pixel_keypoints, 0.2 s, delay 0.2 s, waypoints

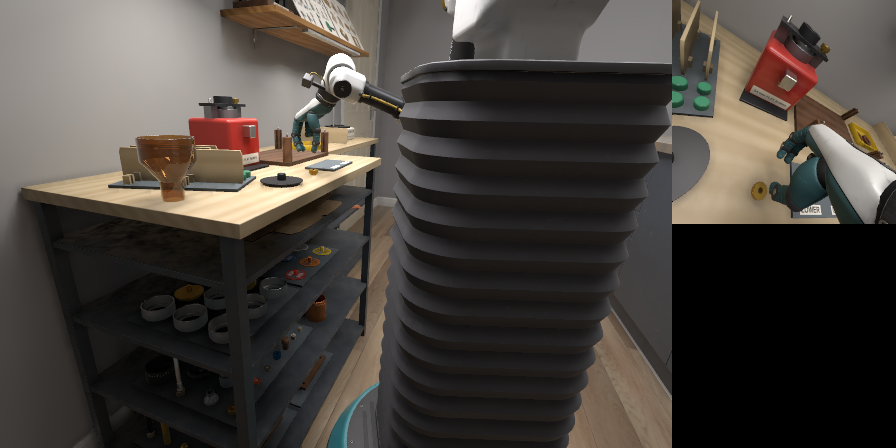R -83 -220 978, -2 95 32, -77 -22 60, 34, tips 15 22 124, 24 70 125, 7 71 126, -10 40 66, -22 39 59. Base. Camera 1025, 2 -95 -32

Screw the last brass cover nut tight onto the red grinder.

R478336497486404496470400500t500500500i500501500m500500500r500500500l501500500 B500500500
